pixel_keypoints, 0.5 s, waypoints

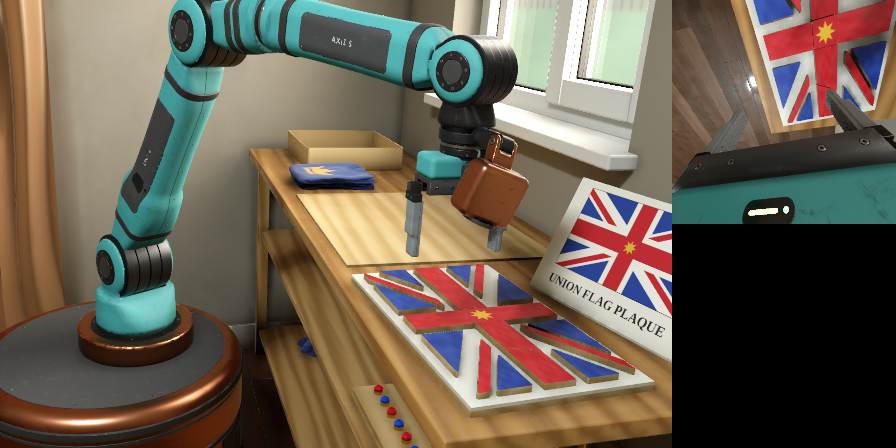R 156 26 898, -5 95 30, 95 -5 31, 110. Camera 1202, 5 -95 -30

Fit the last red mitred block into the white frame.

R566382532
